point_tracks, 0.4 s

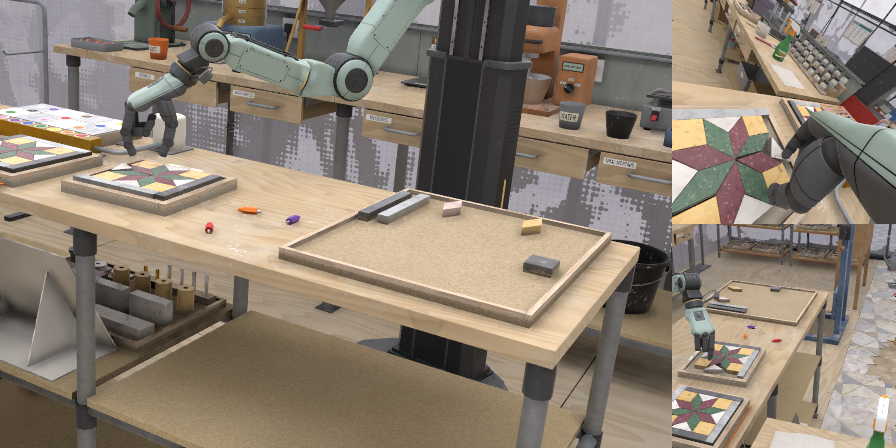R -403 -161 1906, -9 95 30, -98 -2 -22, 27, tips 19 24 148, 20 88 150, 7 52 89, -13 49 79. Base. Camera 535, 8 -95 -31
0: (147.9, 92.0, 1.870)
1: (157.7, 148.1, 1.911)
2: (135.4, 147.3, 1.900)
3: (0.019, 0.024, 0.148)
4: (0.020, 0.088, 0.150)
5: (0.007, 0.052, 0.089)
6: (-0.013, 0.049, 0.079)
base: (0.000, 0.000, 0.000)

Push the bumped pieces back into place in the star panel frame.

0: (129.3, 90.2, 1.872)
1: (145.1, 146.2, 1.904)
2: (124.0, 146.1, 1.911)
4: (0.019, 0.088, 0.149)
5: (0.007, 0.052, 0.090)
6: (-0.013, 0.048, 0.079)
